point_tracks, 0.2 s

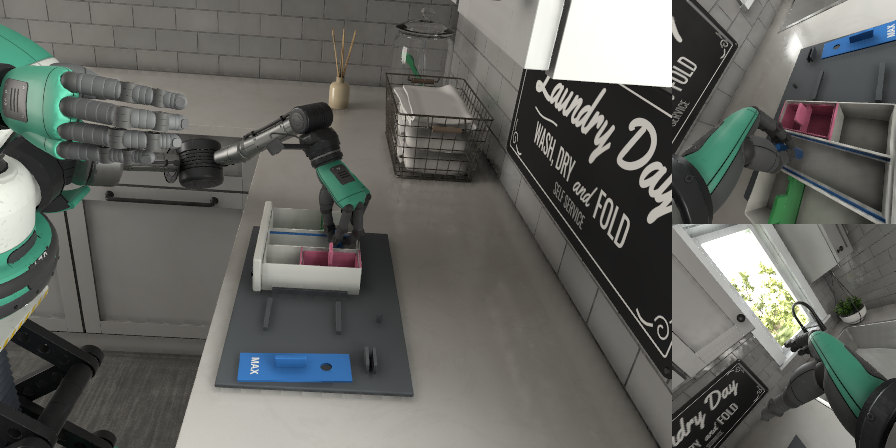R -163 -113 554, 90 3 44, 42 26 -87, 96, tips 15 -12 123, 21 106 124, 4 106 125, -13 107 122, -28 104 102. L 2 26 1089, -9 87 48, -71 -40 59, 1, tips 18 -37 124, 24 -49 124, 6 -58 123, -10 -43 56, -22 -42 51. Base. Camera 1521, 7 -88 -47
0: (13.0, 84.4, 0.501)
1: (150.3, 96.6, 0.605)
2: (170.8, 107.4, 0.504)
3: (0.015, -0.012, 0.123)
4: (0.021, 0.106, 0.124)
5: (0.004, 0.106, 0.125)
6: (-0.013, 0.107, 0.122)
7: (-0.028, 0.104, 0.102)
10: (342.2, 177.3, 1.032)
11: (331.9, 234.8, 1.096)
12: (340.1, 239.5, 1.083)
13: (0.018, -0.037, 0.124)
14: (0.024, -0.049, 0.124)
15: (0.006, -0.058, 0.123)
16: (-0.010, -0.043, 0.056)
17: (-0.022, -0.042, 0.051)
base: (0.000, 0.000, 0.000)

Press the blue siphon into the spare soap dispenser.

0: (16.5, 85.1, 0.502)
1: (152.9, 97.3, 0.606)
2: (173.9, 108.3, 0.505)
10: (342.8, 184.8, 1.039)
11: (332.0, 241.2, 1.103)
12: (339.7, 245.8, 1.092)
13: (0.017, -0.050, 0.120)
14: (0.022, -0.045, 0.123)
15: (0.006, -0.052, 0.121)
16: (-0.011, -0.043, 0.056)
17: (-0.021, -0.041, 0.052)
